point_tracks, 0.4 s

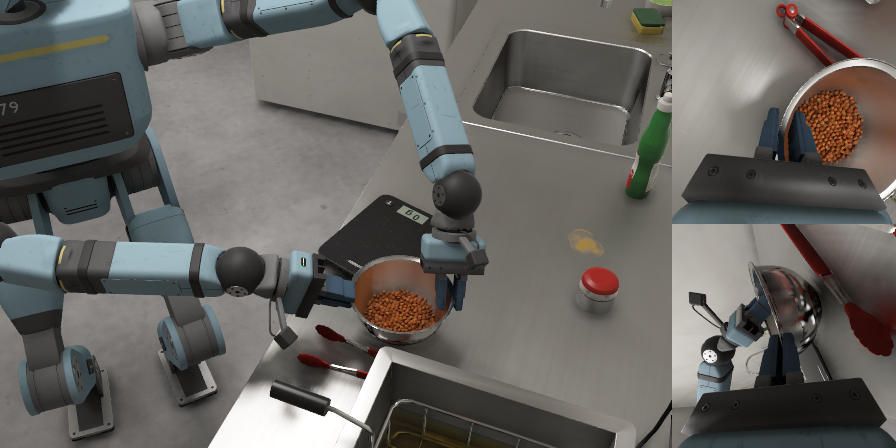R 16 111 1173, 94 22 26, -34 71 62, 3. L 182 123 1187, -4 98 21, -100 -4 -3, 16. Camera 956, -1 -74 -67
0: (272.4, 277.6, 1.143)
1: (347.3, 288.0, 1.166)
2: (342.3, 297.5, 1.180)
10: (453.5, 226.4, 1.162)
11: (437.0, 298.7, 1.186)
12: (459.0, 299.5, 1.187)

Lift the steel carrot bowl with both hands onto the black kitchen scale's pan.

0: (270.9, 253.8, 1.124)
1: (346.9, 264.9, 1.149)
2: (342.6, 273.5, 1.161)
10: (453.0, 201.6, 1.143)
11: (441.5, 275.8, 1.168)
12: (454.0, 276.2, 1.168)
